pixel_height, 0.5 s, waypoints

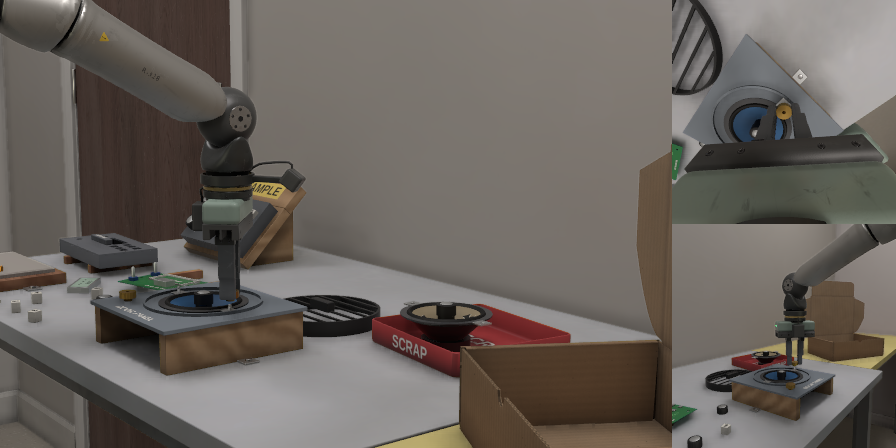R -139 318 1435, 0 100 0, -8 0 -100, 21. Camera 408, 0 16 99, 100 0 0

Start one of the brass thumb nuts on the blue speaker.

R229291084500500500479
